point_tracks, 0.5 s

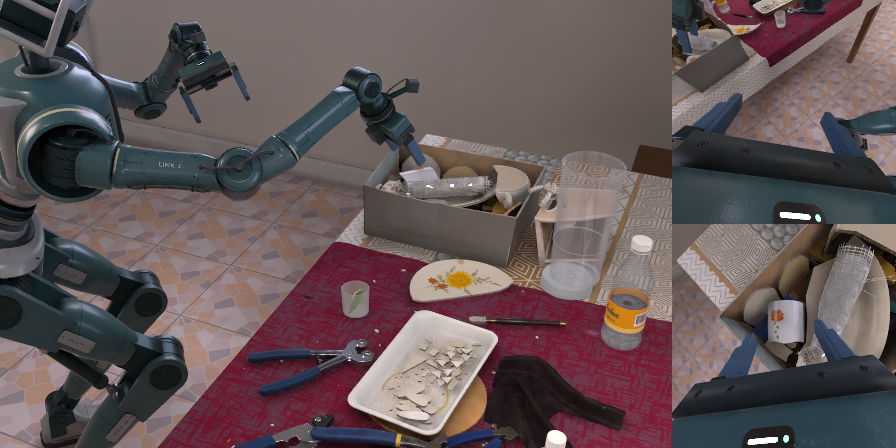R 150 -154 1737, 48 56 67, 55 41 -73, 80. L -258 -266 1832, 43 84 -34, -90 43 -9, 110. Camera 912, 0 -85 -52
0: (380.9, 113.8, 1.656)
1: (391.5, 142.7, 1.773)
2: (420.2, 159.0, 1.700)
10: (200.1, 63.7, 1.872)
11: (193.9, 117.0, 1.826)
12: (246.5, 92.7, 1.838)

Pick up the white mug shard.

0: (388.8, 110.0, 1.677)
1: (404.0, 140.3, 1.790)
2: (426.1, 158.4, 1.710)
10: (200.0, 63.6, 1.872)
11: (193.8, 117.0, 1.827)
12: (246.5, 92.7, 1.838)
